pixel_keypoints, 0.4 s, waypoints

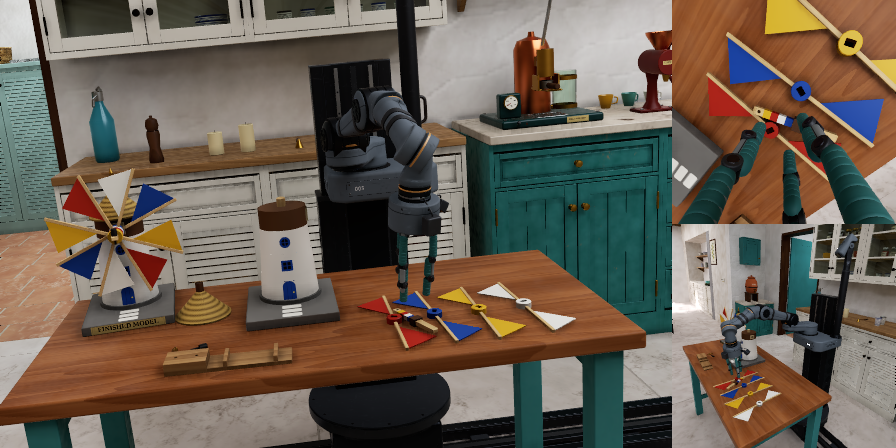R 153 132 1516, 0 92 38, 100 1 -3, 48. Base. Camera 583, -9 -97 -24

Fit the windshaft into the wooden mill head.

R576551507561629508588630508
